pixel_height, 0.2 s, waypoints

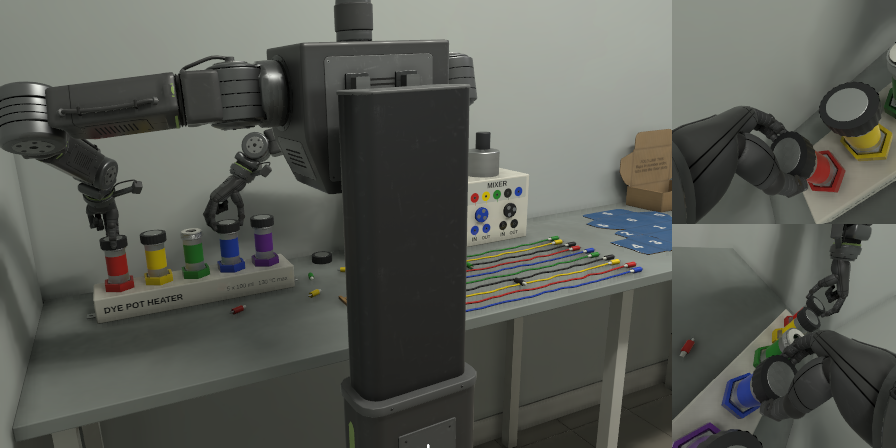R -282 351 1319, 1 100 2, -90 1 -44, 52, tips 13 8 105, 20 73 106, 5 72 105, -8 33 51, -17 33 46. L -525 351 1216, 0 100 -1, 37 -1 -93, 52, tips 13 -8 105, 20 -73 105, 4 -73 105, -8 -34 51, -18 -34 46. Base. Camera 528, -1 27 96, 100 4 0

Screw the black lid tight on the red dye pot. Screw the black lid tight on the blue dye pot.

R227223176499548501485t501518498i499490500m500490499r500500499l500500499 L112239176501550500485t501482498i499512500m500510499r500500499l500500498 B500500500
